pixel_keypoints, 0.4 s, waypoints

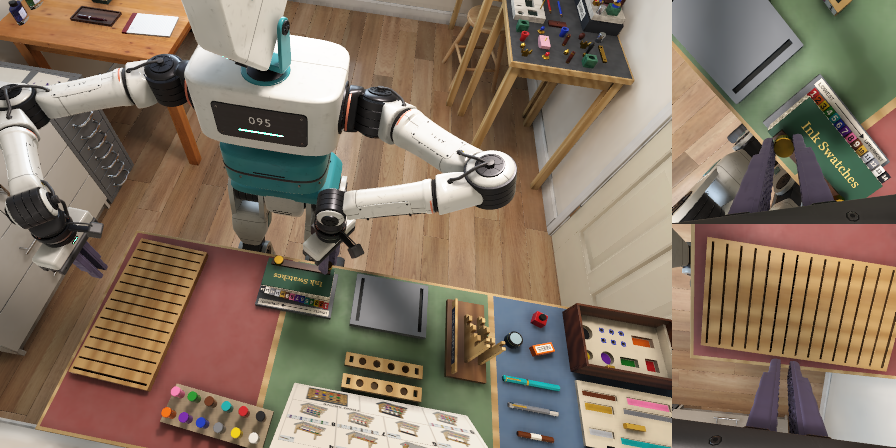R -558 107 928, -6 52 85, -20 83 -52, 10. L -21 104 1014, -5 53 85, -66 62 -42, 23. Base. Camera 1032, 5 -52 -85

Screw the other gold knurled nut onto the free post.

R237530500 L488523513484561517489554507 B500500500
